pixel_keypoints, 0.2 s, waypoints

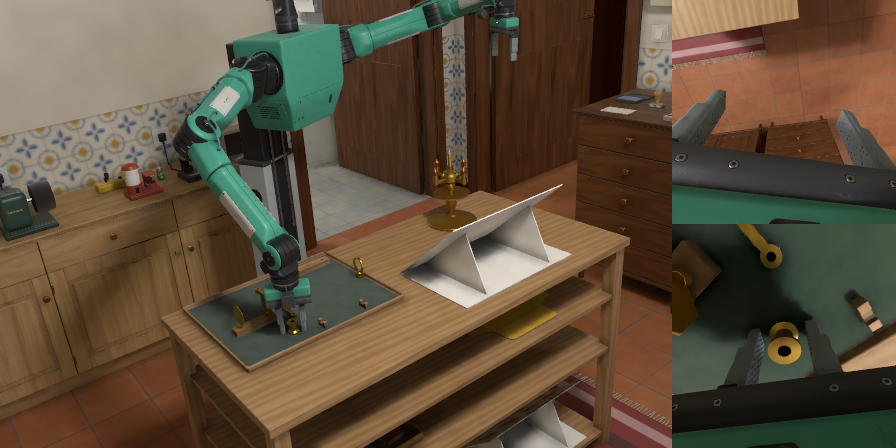R -108 257 1652, 11 91 39, 99 -14 4, 41. L 561 -566 2205, 10 91 40, -28 -36 89, 110. Base. Camera 902, -10 -91 -40

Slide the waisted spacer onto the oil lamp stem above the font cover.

R450589500452652500460651500 L666191500 B500500500
